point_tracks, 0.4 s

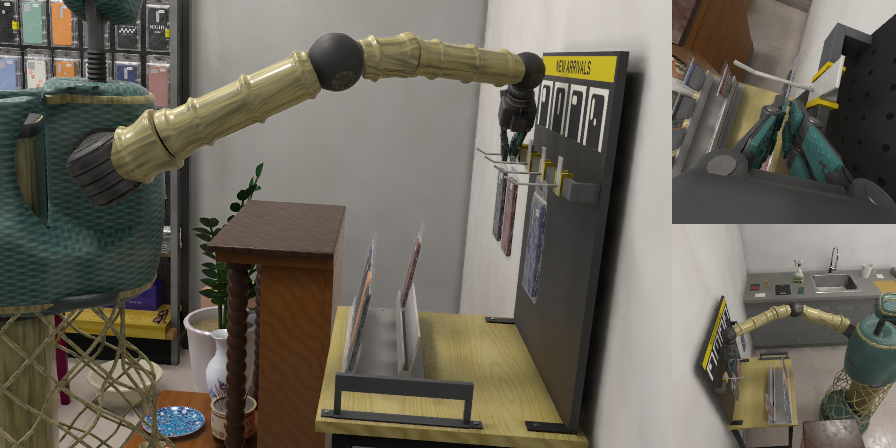R 434 -182 1819, -1 73 69, 100 6 -6, 8. Base. Camera 717, 5 -97 -23
0: (516.4, 110.5, 1.737)
1: (502.2, 150.1, 1.820)
2: (513.5, 150.7, 1.818)
base: (0.000, 0.000, 0.000)

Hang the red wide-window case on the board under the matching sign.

0: (498.7, 93.1, 1.727)
1: (485.1, 133.7, 1.810)
2: (496.8, 134.4, 1.808)
